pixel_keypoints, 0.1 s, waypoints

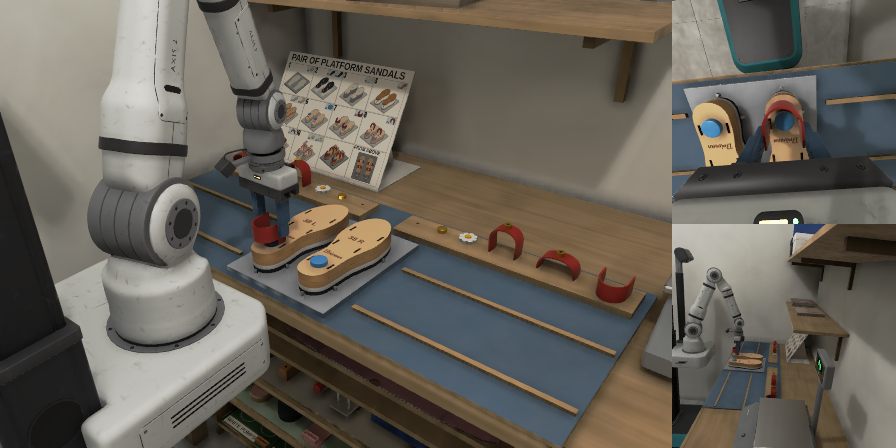R -120 2 1116, 3 88 47, -75 -29 59, 50. Base. Camera 1390, -3 -88 -48

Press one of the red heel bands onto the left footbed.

R429413500447507503424494498
